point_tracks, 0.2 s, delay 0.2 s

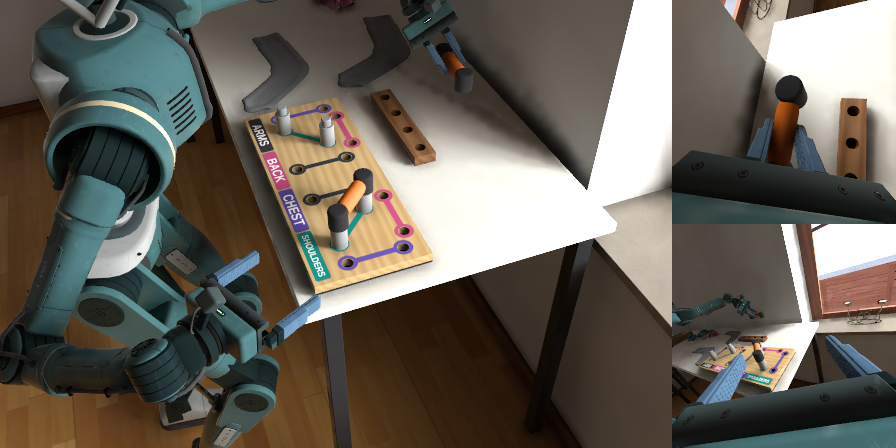R -76 80 978, 68 -46 57, 73 47 -49, 110. L 249 -342 1521, 55 80 23, -83 53 17, 30. Base. Camera 983, -6 -72 -69
0: (211.8, 329.2, 0.910)
1: (247.6, 257.8, 1.010)
2: (313.6, 306.2, 0.947)
10: (422.0, 13.9, 1.494)
11: (441.4, 69.3, 1.525)
12: (461.6, 56.1, 1.517)
base: (0.000, 0.000, 0.000)

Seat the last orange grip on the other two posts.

0: (210.9, 330.1, 0.909)
1: (246.9, 258.4, 1.009)
2: (312.8, 306.9, 0.946)
10: (421.5, 13.6, 1.492)
11: (446.9, 65.2, 1.521)
12: (455.3, 59.6, 1.518)
base: (-0.075, -0.052, 0.191)
